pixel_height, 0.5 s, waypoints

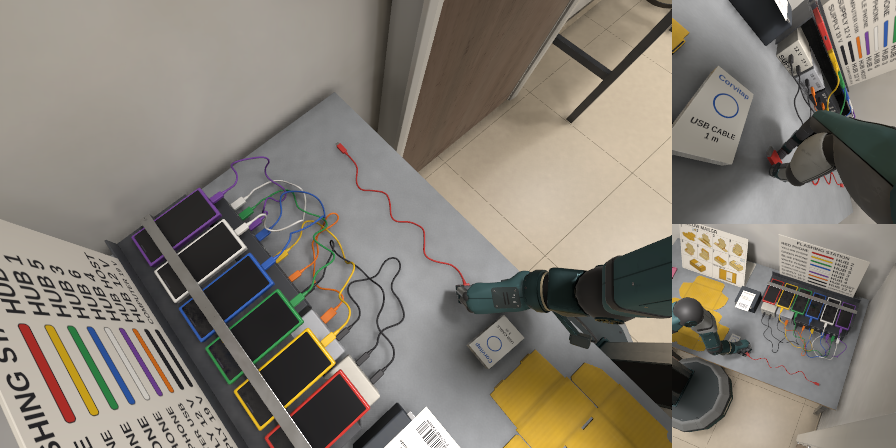R 225 703 89, -7 95 31, -99 -1 -17, 3, tips 14 35 125, 15 61 127, 6 44 66. Base. Camera 719, -5 95 31, 100 5 0

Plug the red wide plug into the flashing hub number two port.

R466284013462552502497t502509497i501489498m500500500 B500500500
